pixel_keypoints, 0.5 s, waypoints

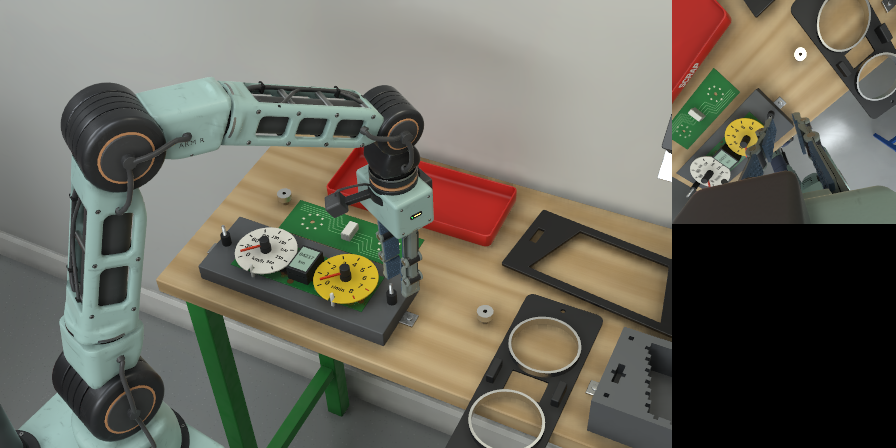R 93 70 1444, 10 71 70, 53 56 -64, 32. Base. Camera 1163, -9 -70 -70

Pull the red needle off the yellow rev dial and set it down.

R501450538503519538514557534 B500500500
